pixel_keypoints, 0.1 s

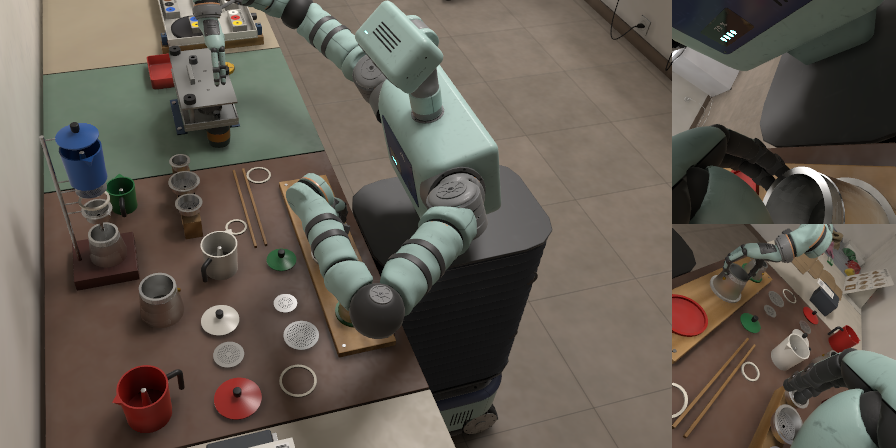R -271 -359 1650, -4 71 70, 20 70 -69, 81, tips 13 -10 103, 18 89 104, 3 90 105. L -6 17 1535, -4 71 70, -41 63 -66, 53, tips 13 -6 105, 18 -71 106, 4 -71 105. Base. Camera 1177, 4 -71 -70

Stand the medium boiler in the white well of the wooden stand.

R379198500t500500500 L499449500491523503502498497t501486499i499509499m500505499 B500500500
